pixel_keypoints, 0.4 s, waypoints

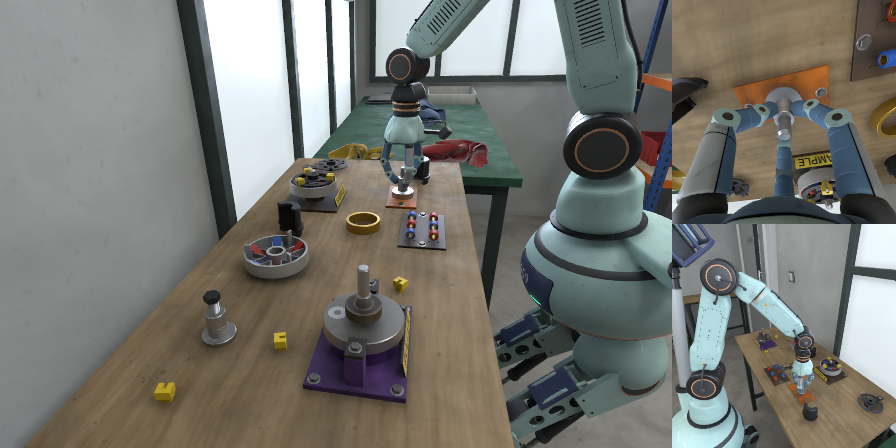R 159 -107 974, 3 90 43, -82 27 -51, 18, tips 0 -17 146, 15 8 147, -15 9 146. Base. Camera 388, -3 -90 -44

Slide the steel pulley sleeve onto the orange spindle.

R569330483576405491556413477t500481500i516510500m485509500 B500500500
